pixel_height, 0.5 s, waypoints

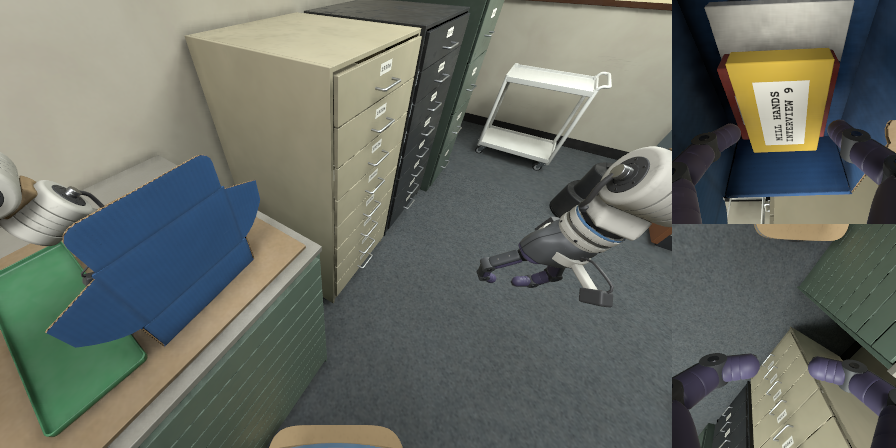R 283 399 246, -21 97 12, -98 -21 0, 34, tips 0 -26 130, 0 25 131. L -334 461 339, 21 91 35, -85 0 52, 69, tips 0 43 146, 0 -43 147. Base. Head 0 46. Camera 552, 0 72 69, 100 0 0

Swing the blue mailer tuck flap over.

R499281153500500500501t500500500i500500500 L161246146500500500505t500502500i500498500 B500500500 E499500
